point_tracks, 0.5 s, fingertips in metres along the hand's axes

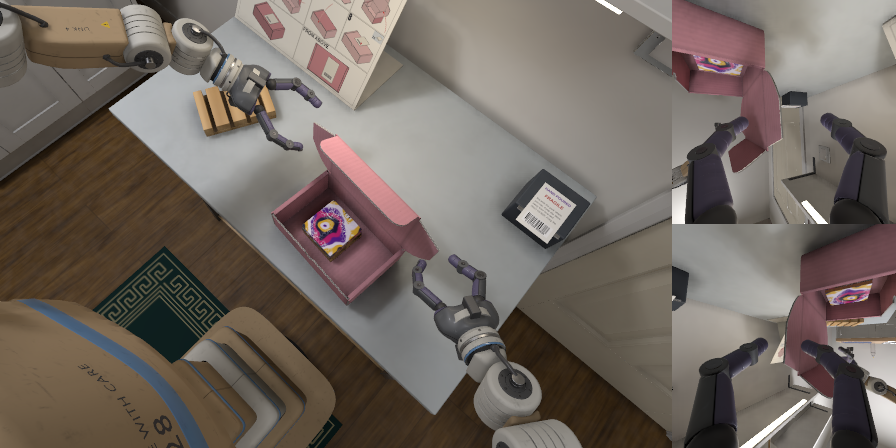R 176 69 688, -17 -64 75, -98 15 -10, 39, tips 0 -27 146, 0 28 147. L -59 -193 771, 80 44 40, 32 -89 33, 86, tips 0 52 146, 0 -50 146. Base. Camera 1670, 4 -34 -94
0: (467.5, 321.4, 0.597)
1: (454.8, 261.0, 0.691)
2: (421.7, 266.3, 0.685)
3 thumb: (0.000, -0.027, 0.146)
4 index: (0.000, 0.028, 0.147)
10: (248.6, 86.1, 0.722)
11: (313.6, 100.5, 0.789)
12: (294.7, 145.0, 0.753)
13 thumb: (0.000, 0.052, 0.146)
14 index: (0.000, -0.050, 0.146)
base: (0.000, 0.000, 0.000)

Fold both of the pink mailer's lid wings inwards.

0: (453.4, 302.1, 0.608)
1: (437.6, 246.0, 0.701)
2: (414.6, 249.8, 0.697)
3 thumb: (0.000, -0.018, 0.144)
4 index: (0.000, 0.016, 0.144)
10: (261.1, 98.7, 0.717)
11: (322.9, 118.5, 0.778)
12: (310.0, 150.4, 0.753)
13 thumb: (0.000, 0.040, 0.146)
14 index: (0.000, -0.027, 0.146)
